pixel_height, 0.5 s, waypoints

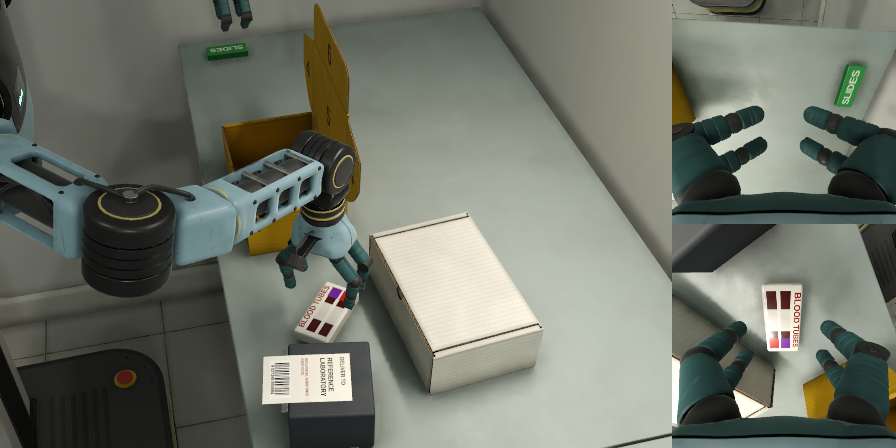R -25 924 874, 0 100 0, -90 0 43, 76, tips 19 -46 131, 19 46 131, -19 46 131, -19 -46 131. L -203 865 1483, 1 100 -3, -27 3 96, 34, tips 19 25 109, 19 -25 109, -19 -25 109, -19 24 109. Base. Camera 1003, -1 68 73, 100 1 0

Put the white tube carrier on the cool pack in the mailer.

R326311017500501500501t500500500i500501500m500500500r500499500 L232026138500500500499t500500500i500499500m500500500r500500500 B500500500
